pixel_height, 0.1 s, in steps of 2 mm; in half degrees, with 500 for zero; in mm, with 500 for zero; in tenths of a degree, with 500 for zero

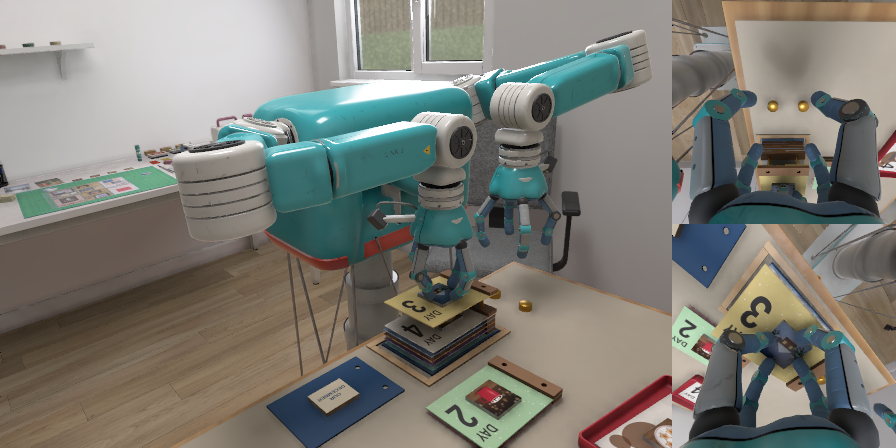R 125 351 637, 0 100 -1, 78 1 62, 34, tips 0 -23 122, 25 0 123, 0 24 122, -25 0 123. L 268 335 749, 1 100 -1, 99 -1 -12, 79, tips 0 46 124, 46 0 123, 0 -47 123, -47 0 123. Base. Camera 1308, -3 36 93, 100 8 0

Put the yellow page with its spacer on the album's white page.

R439286478500500500485t500505498i490500496m500491497r510500497 L514238487500500500501t500500500i500500500m500499500r500500500 B500500500
